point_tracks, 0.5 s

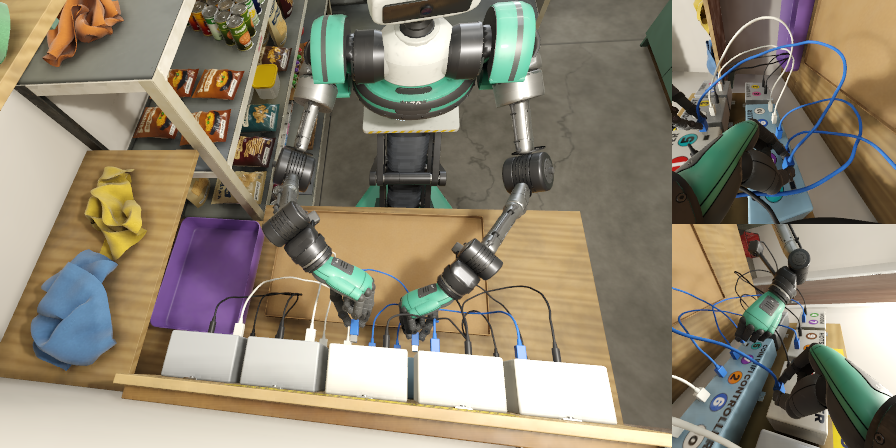R 35 177 651, 7 94 34, 98 0 -19, 3, tips 15 34 124, 16 58 126, 7 45 62, -10 43 56, -22 42 51. L 173 239 767, 0 94 35, 99 5 -14, 3, tips 15 -34 124, 16 -60 125, 7 -45 63, -10 -43 57, -22 -42 52. Base. Camera 1034, -14 -41 -90
0: (350.6, 260.4, 0.610)
1: (348.0, 318.9, 0.653)
2: (360.2, 319.5, 0.649)
3: (0.015, 0.034, 0.124)
4: (0.016, 0.058, 0.126)
5: (0.007, 0.045, 0.062)
6: (-0.010, 0.043, 0.056)
7: (-0.022, 0.042, 0.051)
10: (418.8, 284.7, 0.725)
11: (420.0, 333.7, 0.765)
12: (409.1, 332.7, 0.769)
13: (0.015, -0.034, 0.124)
14: (0.016, -0.060, 0.125)
15: (0.007, -0.045, 0.063)
16: (-0.010, -0.043, 0.057)
17: (-0.022, -0.042, 0.052)
base: (0.000, 0.000, 0.000)

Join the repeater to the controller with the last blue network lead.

0: (351.1, 261.7, 0.607)
1: (349.1, 320.0, 0.651)
2: (359.9, 320.4, 0.648)
3: (0.017, 0.051, 0.118)
4: (0.018, 0.040, 0.119)
5: (0.007, 0.045, 0.063)
6: (-0.011, 0.042, 0.056)
7: (-0.022, 0.041, 0.052)
10: (423.6, 288.0, 0.725)
11: (423.1, 335.9, 0.768)
12: (413.7, 335.1, 0.770)
13: (0.016, -0.042, 0.122)
14: (0.017, -0.052, 0.123)
15: (0.007, -0.045, 0.064)
17: (-0.021, -0.042, 0.052)
